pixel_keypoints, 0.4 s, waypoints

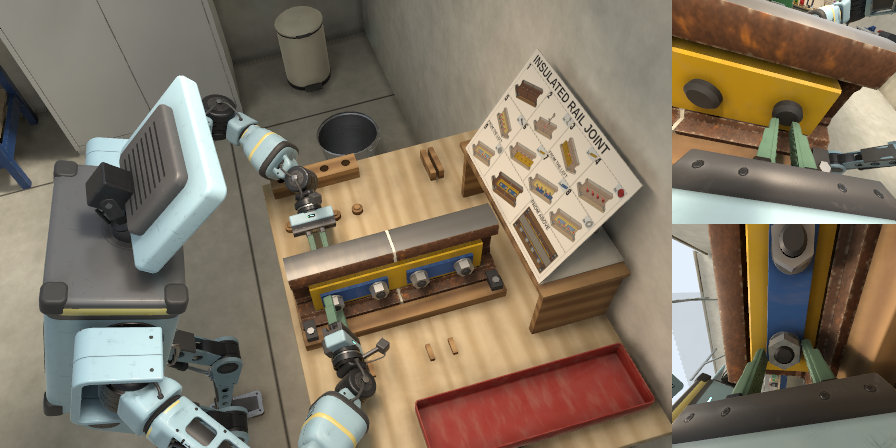R -5 194 1385, -22 -76 61, 40 50 77, 49. L -34 85 1477, 26 94 -21, -96 26 -6, 16. Base. Camera 1316, -12 -60 -79

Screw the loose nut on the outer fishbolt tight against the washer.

R510690501484625512512621490 L474484498479555498493549498 B500500500
